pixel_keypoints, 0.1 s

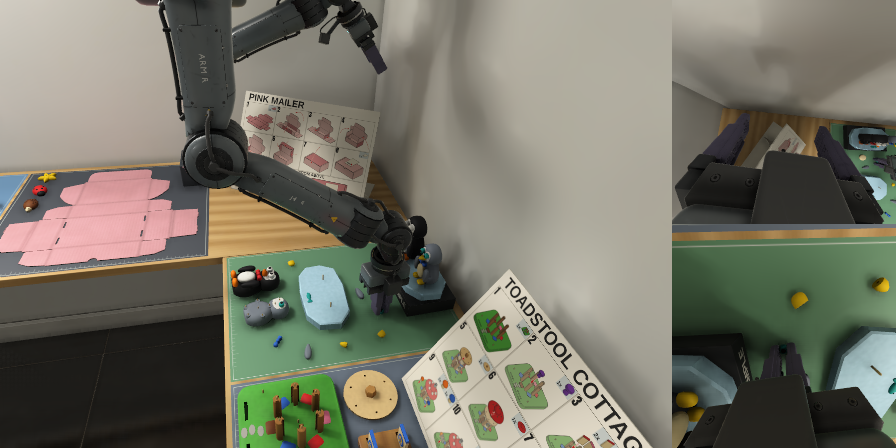R 99 184 979, -4 81 59, -93 19 -33, 11. L 108 -436 1172, 52 64 57, 15 59 -79, 94. Base. Camera 1514, 5 -81 -59

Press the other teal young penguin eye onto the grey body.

R549553491547612490539615493
